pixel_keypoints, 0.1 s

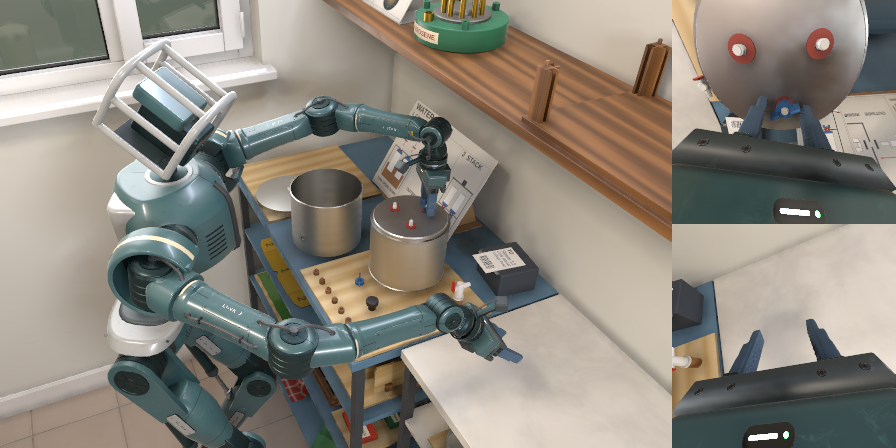R 358 253 1309, 73 40 55, 27 57 -78, 60. L 233 -48 1598, -1 80 60, -14 -59 79, 46. Base. Camera 1108, 0 -81 -59

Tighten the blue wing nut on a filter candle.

R634652500 L594411500581462496599480503
